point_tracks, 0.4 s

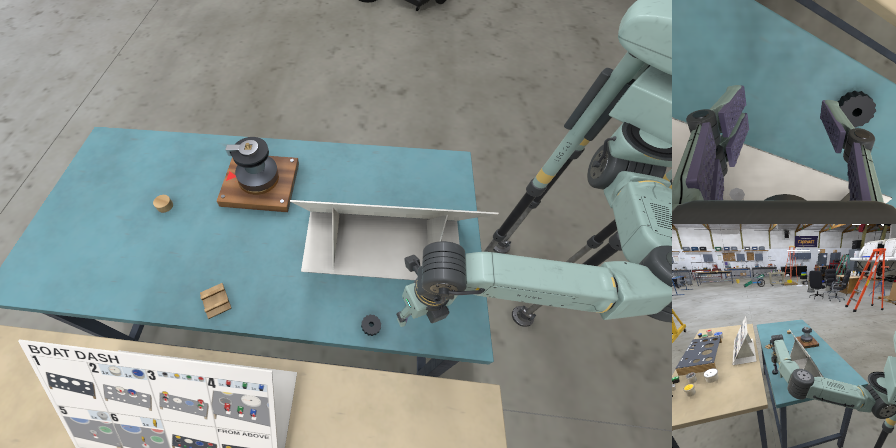R 182 199 780, 3 52 86, -94 31 -15, 66. Base. Camera 858, -3 -53 -85
0: (427.8, 294.5, 0.677)
1: (434.8, 306.5, 0.786)
2: (399.7, 320.1, 0.773)
base: (0.000, 0.000, 0.000)

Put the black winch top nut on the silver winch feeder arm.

0: (382.6, 300.2, 0.706)
1: (394.9, 311.8, 0.815)
2: (360.5, 324.9, 0.801)
